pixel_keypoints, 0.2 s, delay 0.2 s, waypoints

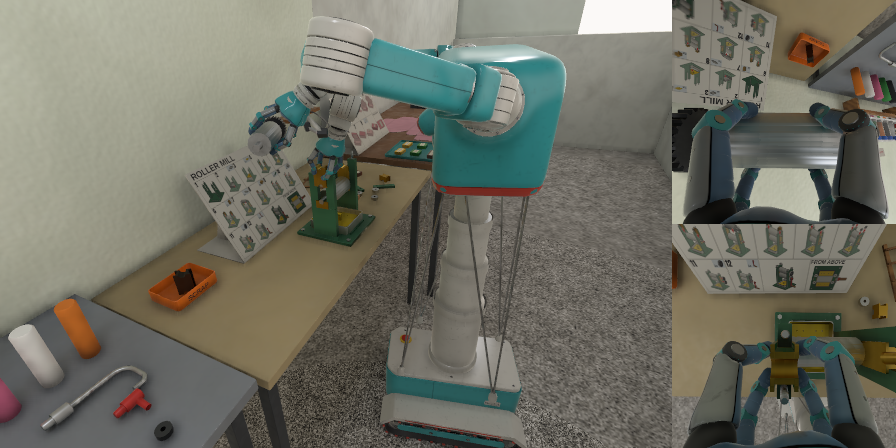R -42 -154 1073, -31 71 63, 91 3 41, 31, tips 0 -22 123, 24 0 123, 0 23 123, -23 0 122. L -167 -209 872, -72 59 37, 44 80 -41, 73, tips 0 44 123, 45 0 123, 0 -42 123, -43 0 123. Base. Camera 619, -6 -87 -49

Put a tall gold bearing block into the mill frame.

R499390520481439521492440515t501520489i470501482m506471483r526501486 L465315498437386502425350495t501479496i464501487m510532490r525501494 B500500499
